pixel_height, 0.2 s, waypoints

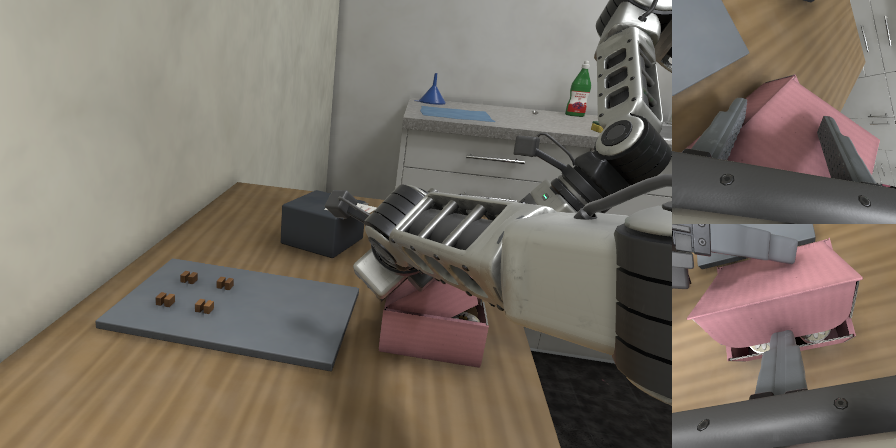R 218 272 619, -60 79 10, 17 0 99, 0. L 108 290 637, 14 57 81, 70 -63 33, 69. Base. Camera 374, 3 35 94, 100 -7 0

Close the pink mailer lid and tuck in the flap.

R488277086500500499500 L400273076499500500499 B500500500
